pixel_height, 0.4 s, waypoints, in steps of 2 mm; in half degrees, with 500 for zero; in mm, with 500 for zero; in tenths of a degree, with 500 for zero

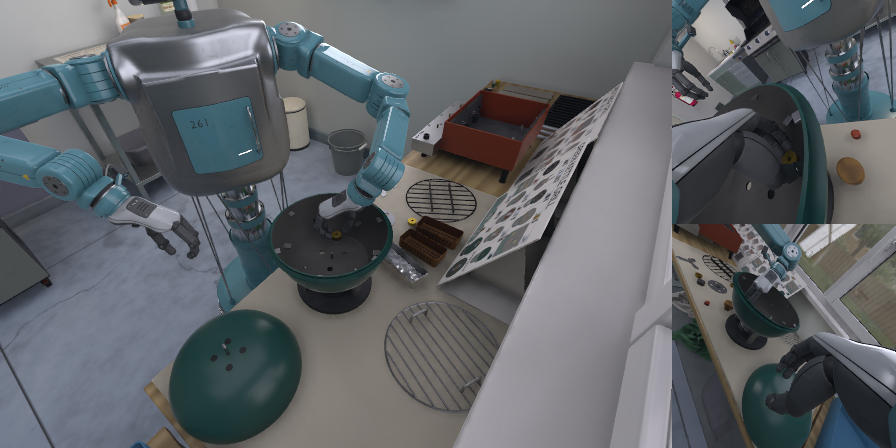R -339 489 461, 10 99 -2, 98 -10 -20, 33, tips 15 23 124, 23 71 125, 7 71 125. L -26 586 597, 2 100 7, 100 -3 2, 24, tips 22 -29 124, 24 -67 125, 5 -68 125. Base. Camera 1492, -4 68 73, 100 5 0

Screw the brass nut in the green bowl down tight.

R180249501499500500499t500500500i500500500m500500500 L336230453498402494505t495504501i500500500m500499500 B500500500
